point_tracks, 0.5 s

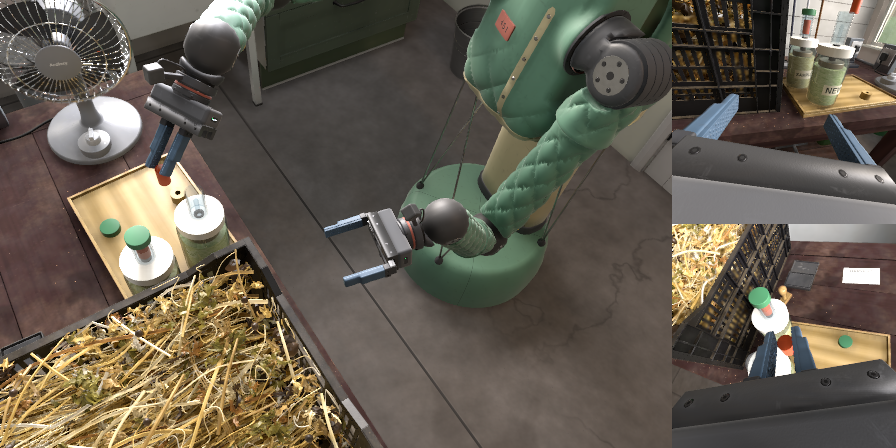R -288 -97 915, -44 89 14, -85 -46 25, 20. L 8 57 1025, -95 29 -11, -30 -71 64, 110. Base. Camera 1771, 6 -56 -82
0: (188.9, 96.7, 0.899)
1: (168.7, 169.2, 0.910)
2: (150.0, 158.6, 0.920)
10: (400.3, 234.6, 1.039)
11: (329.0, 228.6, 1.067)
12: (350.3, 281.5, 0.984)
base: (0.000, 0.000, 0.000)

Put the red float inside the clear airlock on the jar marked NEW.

0: (235.1, 90.2, 0.892)
1: (208.7, 160.9, 0.905)
2: (194.1, 151.6, 0.914)
10: (400.4, 234.6, 1.039)
11: (329.1, 228.6, 1.066)
12: (350.4, 281.5, 0.984)
